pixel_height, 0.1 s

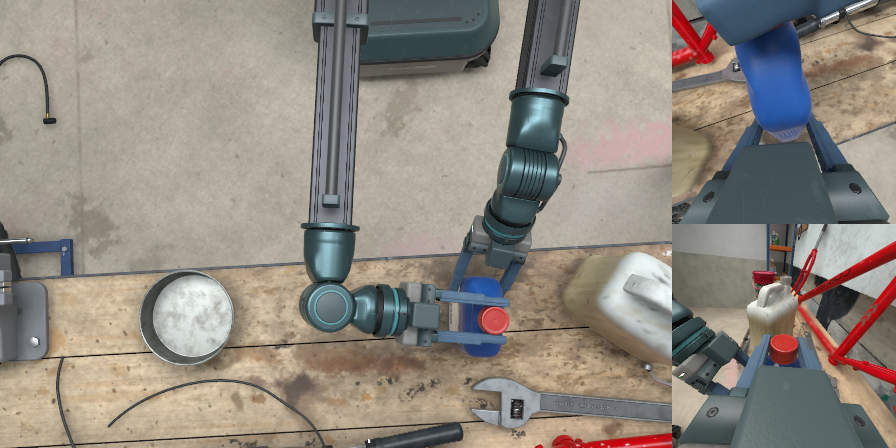R 216 916 -61, 97 21 -9, -9 0 -100, 38. L 214 1043 -24, -14 74 -66, -98 0 21, 58. Camera 1135, 0 100 8, 100 0 0

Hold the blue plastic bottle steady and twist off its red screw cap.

R497320218500500500490 L475290092499501501490
